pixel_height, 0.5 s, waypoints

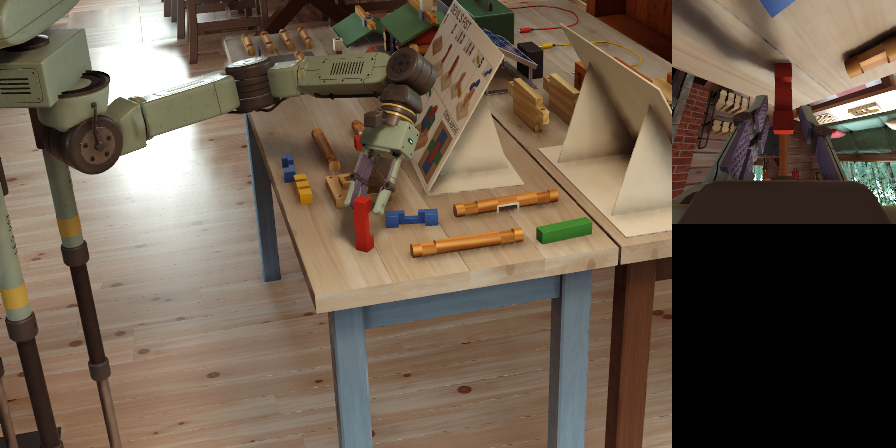R 2 767 1620, -37 74 -56, 83 -1 -56, 38. Base. Camera 852, -3 45 89, 100 7 0

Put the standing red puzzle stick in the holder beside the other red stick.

R359203090557500461500 B500500500
